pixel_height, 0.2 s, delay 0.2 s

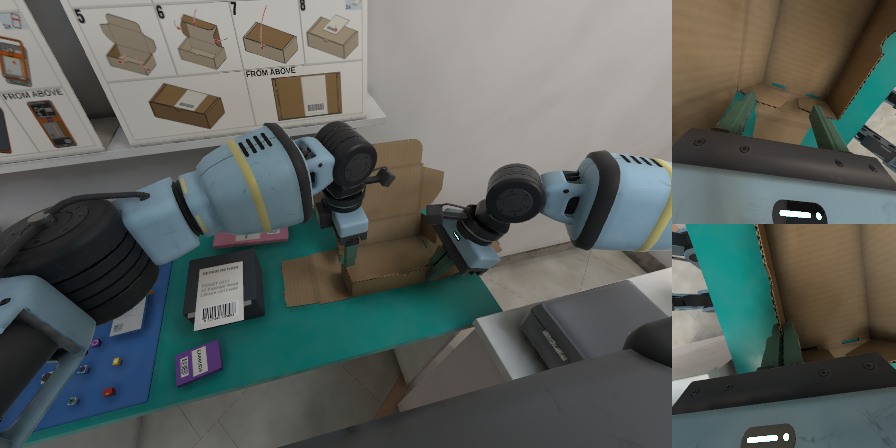R 186 463 283, -35 93 -7, -21 -1 98, 3. L 13 430 326, 1 100 1, 29 0 -96, 72. Base. Head -13 49. Camera 503, 0 75 66, 100 0 0

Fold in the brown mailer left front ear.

R430271038499501500498 L343251066499500499493
